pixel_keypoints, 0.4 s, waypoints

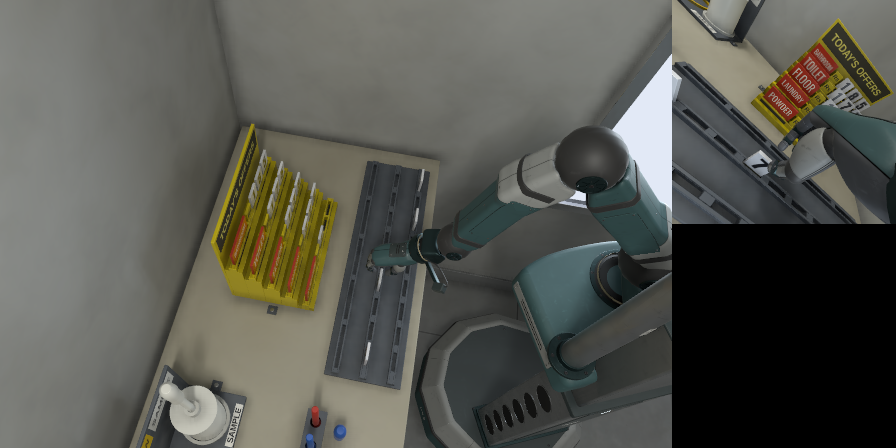R 108 111 1271, -12 42 90, -98 -20 -3, 10, tips 15 29 124, 15 65 125, 6 43 74. Base. Camera 1245, 3 -47 -88

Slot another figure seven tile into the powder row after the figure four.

R555542500550572500541569500t500500500i500500500m500500500 B500500500
